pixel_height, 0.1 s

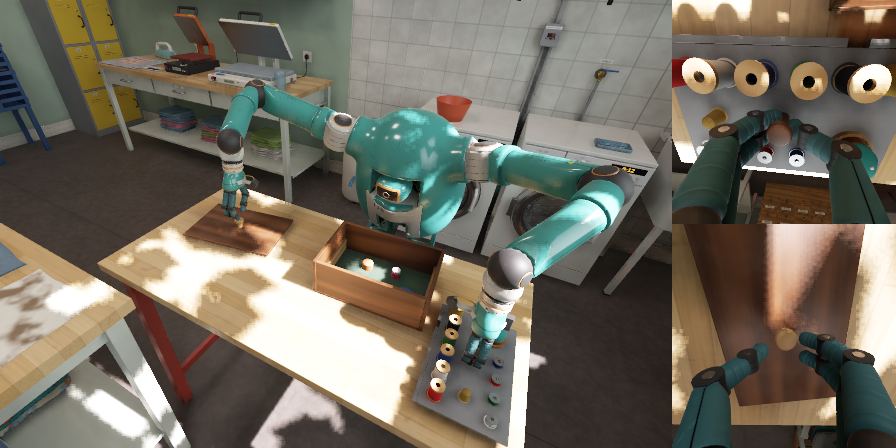R -298 608 901, -2 100 -6, -31 -6 -95, 33, tips 0 -26 146, 12 24 147, -12 24 147. L 315 634 417, -3 100 -7, 47 8 88, 5, tips 0 12 145, 12 -10 146, -12 -12 146. Base. Camera 679, 2 58 81, 100 -3 0

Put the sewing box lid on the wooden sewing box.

R238211071500500500501t500500500i500500500m500501500 L476342084500500500495t500475486i500518491m500519491 B500500500
